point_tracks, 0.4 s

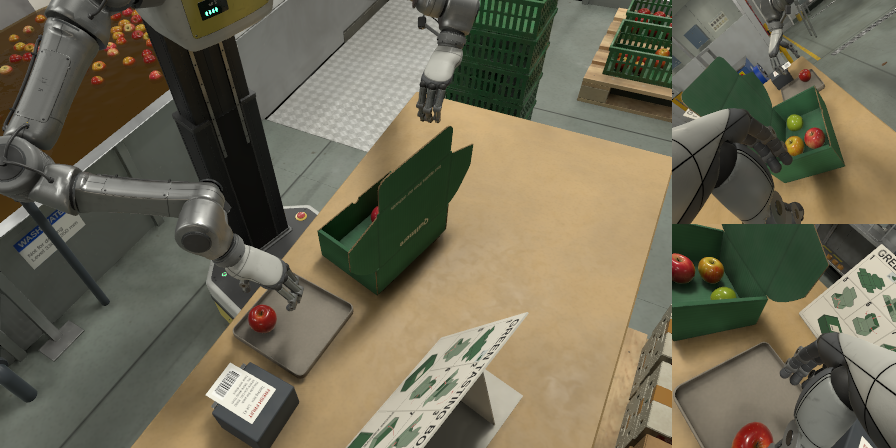R -135 135 1070, -4 59 81, 98 20 -9, 81, tips 11 3 134, 25 99 136, 7 100 136, -11 100 132. L 229 -276 1259, 6 70 71, 45 -65 61, 43, tips 14 -21 134, 25 -81 136, 6 -80 135, -12 -81 131. Base. Camera 1812, -10 -66 -75
0: (265.1, 257.5, 0.973)
1: (245.5, 284.0, 1.074)
2: (292.8, 294.2, 1.065)
3: (0.011, 0.003, 0.134)
4: (0.025, 0.099, 0.136)
5: (0.007, 0.100, 0.136)
6: (-0.011, 0.100, 0.132)
10: (433.2, 62.7, 1.174)
11: (434.1, 101.8, 1.279)
12: (425.3, 115.4, 1.240)
13: (0.014, -0.021, 0.134)
14: (0.025, -0.081, 0.136)
15: (0.006, -0.080, 0.135)
16: (-0.012, -0.081, 0.131)
base: (0.000, 0.000, 0.000)

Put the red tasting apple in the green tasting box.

0: (255.9, 276.6, 0.985)
1: (236.5, 298.1, 1.089)
2: (281.6, 313.2, 1.076)
4: (0.025, 0.100, 0.136)
10: (433.1, 62.7, 1.174)
11: (434.1, 101.7, 1.279)
12: (425.2, 115.4, 1.240)
13: (0.013, -0.021, 0.134)
